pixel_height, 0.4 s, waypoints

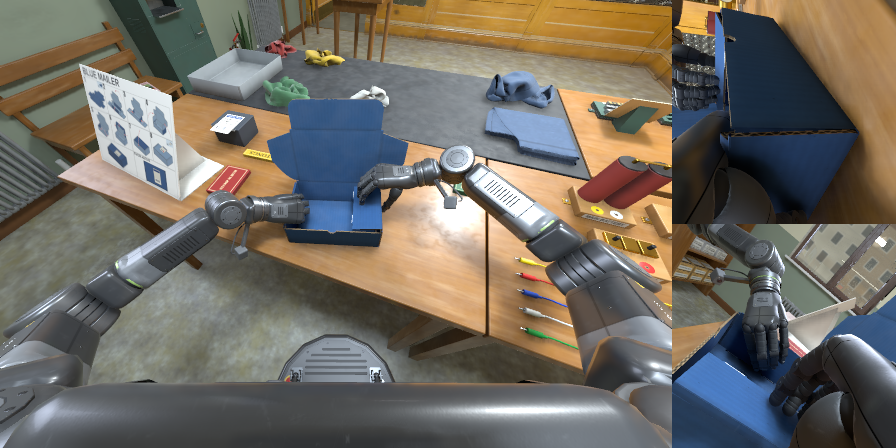R 81 456 392, -50 87 3, -87 -50 4, 53, tips 16 -10 123, 21 58 125, 4 57 125, -12 58 122, -27 59 109. L -106 525 404, 16 75 65, -99 9 13, 8, tips 13 -20 124, 20 -43 123, 5 -44 124, -12 -47 121, -28 -49 110. Base. Head 0 53. Camera 548, 0 82 57, 100 0 0

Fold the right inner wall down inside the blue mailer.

R362206067498500465498t500502501i500499500m500500500r499501500l500500499 L300215013502502498492t502487498i500504498m500501500r500501500l500500500 B500500500 E501499
